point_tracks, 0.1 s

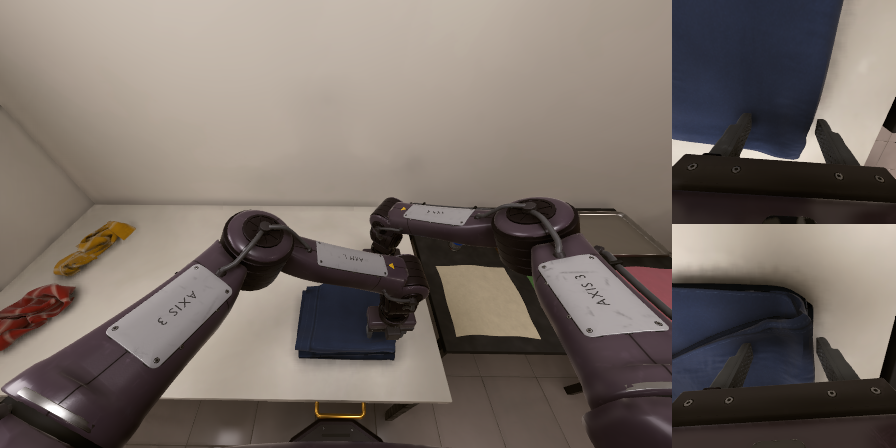R 135 171 792, 0 69 72, 100 -1 1, 75. L 135 301 667, 0 69 72, 100 -1 1, 75. Base. Head 0 46. Camera 1553, 0 -69 -72
0: (381.1, 253.1, 0.706)
1: (361.8, 275.3, 0.792)
2: (390.5, 274.9, 0.793)
10: (391.0, 313.4, 0.581)
11: (400.9, 331.5, 0.668)
12: (366.6, 332.2, 0.666)
base: (0.000, 0.000, 0.000)
head: (0.001, 0.799)

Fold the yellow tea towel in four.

0: (381.6, 252.2, 0.702)
1: (362.1, 274.6, 0.788)
2: (391.0, 274.2, 0.789)
10: (391.3, 312.4, 0.577)
11: (401.3, 330.7, 0.664)
12: (366.8, 331.4, 0.663)
head: (0.001, 0.800)
